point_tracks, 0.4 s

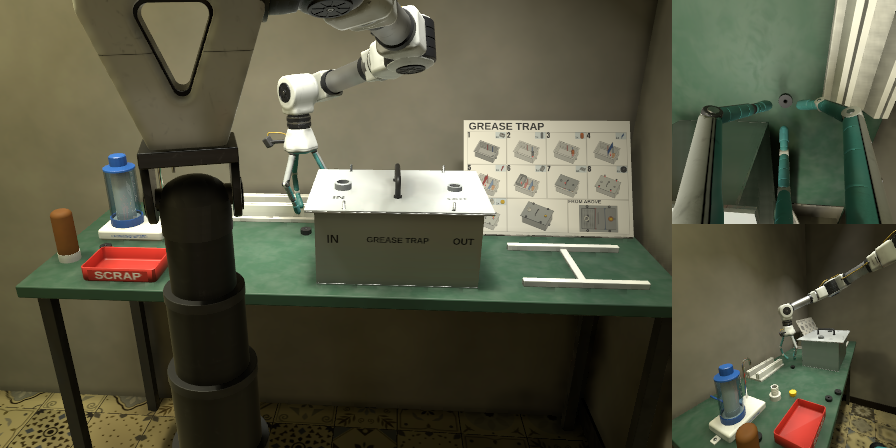R -79 -44 1485, 5 95 32, 58 -29 76, 43, tips 0 -28 199, 25 14 199, -24 14 200. Base. Camera 610, -1 -92 -39
0: (300.8, 159.7, 1.446)
1: (296.3, 209.1, 1.461)
2: (311.7, 202.5, 1.509)
3: (0.000, -0.028, 0.199)
4: (0.025, 0.014, 0.199)
5: (-0.024, 0.014, 0.200)
base: (0.000, 0.000, 0.000)

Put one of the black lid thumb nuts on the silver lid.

0: (301.1, 164.9, 1.450)
1: (296.5, 214.0, 1.466)
2: (311.9, 207.1, 1.514)
3: (0.000, -0.027, 0.199)
5: (-0.024, 0.014, 0.199)
